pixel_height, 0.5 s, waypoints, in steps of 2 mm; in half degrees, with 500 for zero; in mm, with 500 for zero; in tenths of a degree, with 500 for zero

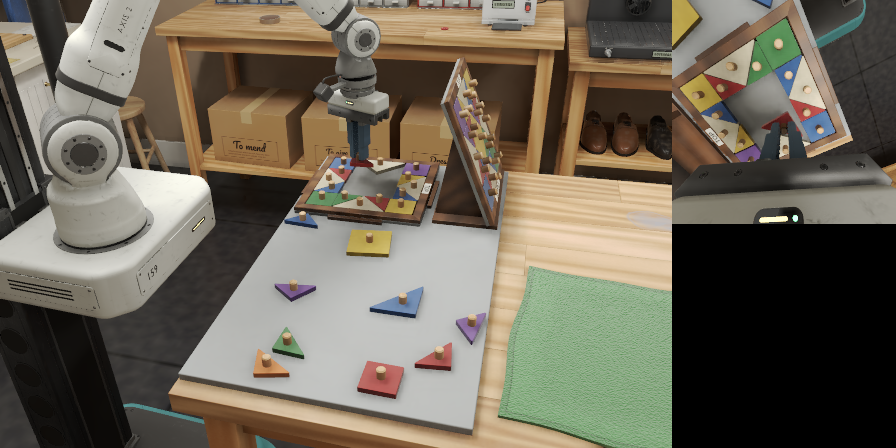R 21 526 1130, 0 100 -1, -77 0 64, 11. Base. Camera 1504, -2 52 85, 100 5 0

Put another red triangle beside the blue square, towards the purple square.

R361150481500507499489 B500500500
